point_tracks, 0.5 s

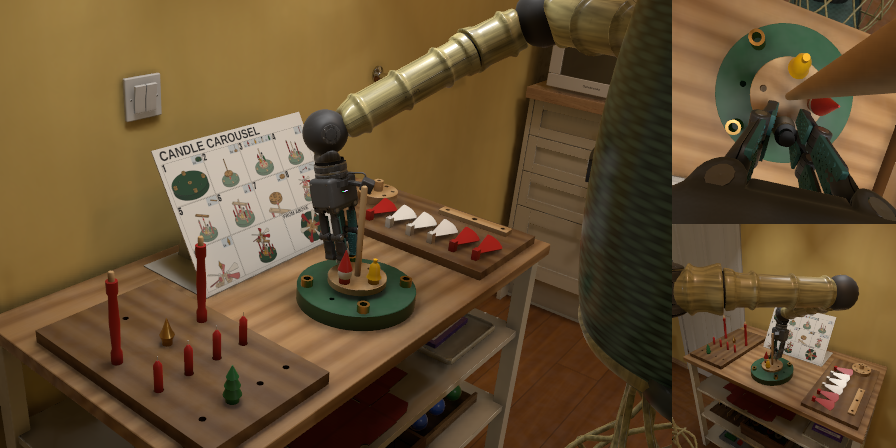R 12 48 1482, 14 96 25, -63 28 -72, 26. Base. Camera 752, 6 -91 -41
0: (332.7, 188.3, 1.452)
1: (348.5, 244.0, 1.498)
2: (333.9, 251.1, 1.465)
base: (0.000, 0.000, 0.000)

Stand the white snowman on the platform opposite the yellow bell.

0: (332.6, 192.6, 1.456)
1: (344.3, 250.0, 1.493)
2: (338.0, 253.1, 1.479)
